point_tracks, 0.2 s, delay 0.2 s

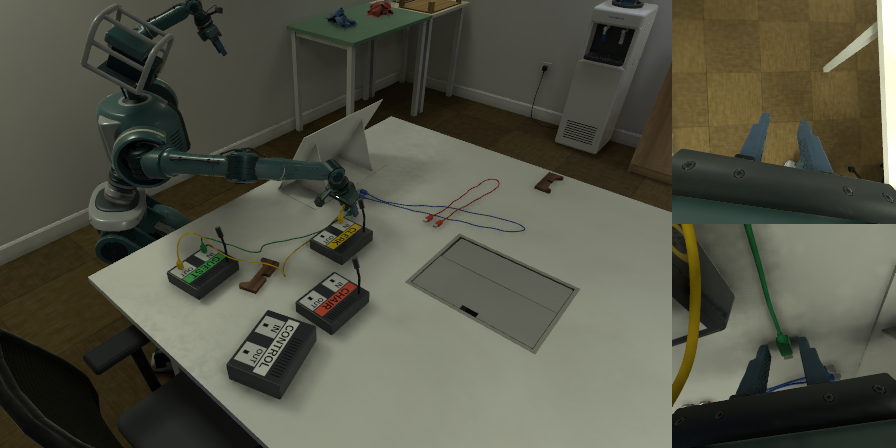R 50 -47 1682, 29 55 78, -71 -42 56, 35. L -474 -718 2036, 35 59 73, 56 49 -67, 35. Base. Camera 983, 0 -80 -60
0: (339.8, 187.9, 1.588)
1: (355.5, 212.5, 1.666)
2: (343.9, 205.9, 1.697)
10: (205.1, 24.4, 1.949)
11: (223.4, 51.8, 2.017)
12: (218.0, 48.4, 2.054)
base: (0.000, 0.000, 0.000)

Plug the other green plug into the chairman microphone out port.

0: (339.7, 188.1, 1.587)
1: (353.8, 211.7, 1.670)
2: (345.5, 207.0, 1.692)
